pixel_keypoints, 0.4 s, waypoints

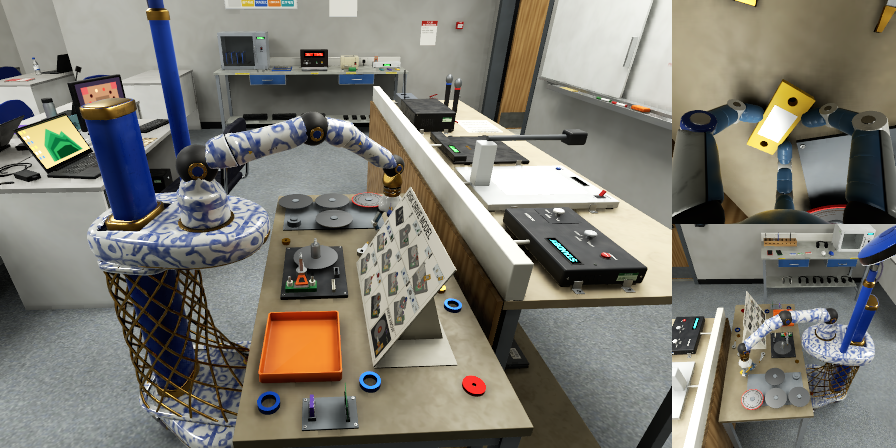R 196 27 1452, 1 88 47, -77 -29 57, 44, tips 0 -33 137, 24 15 133, -24 15 134. Base. Camera 1512, 0 -88 -47

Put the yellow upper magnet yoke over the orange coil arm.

R553461494556509499546504489t500513490i486490492m514490492 B500500500
